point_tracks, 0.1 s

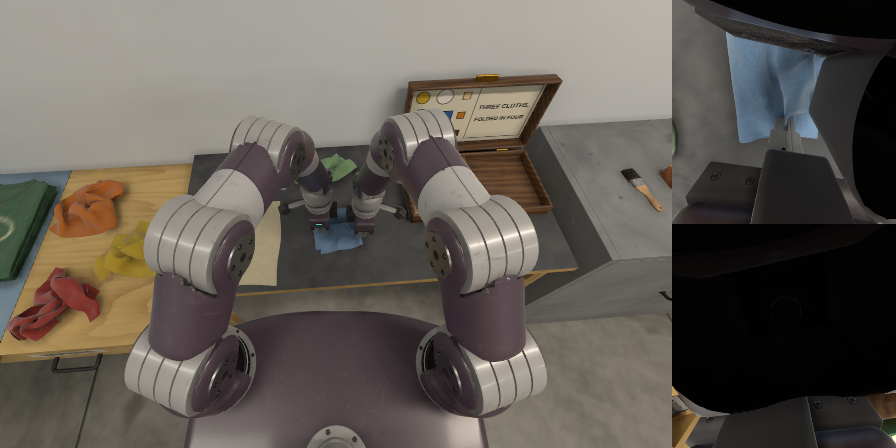R 70 21 908, -2 49 87, 0 -87 49, 6. L -39 10 917, 3 49 87, 0 87 -49, 3. Base. Head 0 60. Camera 830, 0 -50 -87
0: (363.9, 208.1, 0.804)
1: (359.7, 234.5, 0.902)
2: (359.4, 226.3, 0.915)
10: (318.1, 204.0, 0.812)
11: (321.4, 230.2, 0.911)
12: (321.5, 223.0, 0.923)
base: (0.000, 0.000, 0.000)
head: (-0.001, 1.051)

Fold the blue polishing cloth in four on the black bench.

0: (364.2, 211.0, 0.810)
1: (359.9, 237.1, 0.908)
2: (359.6, 228.6, 0.921)
10: (318.4, 206.0, 0.816)
11: (321.4, 231.5, 0.916)
12: (321.6, 225.1, 0.926)
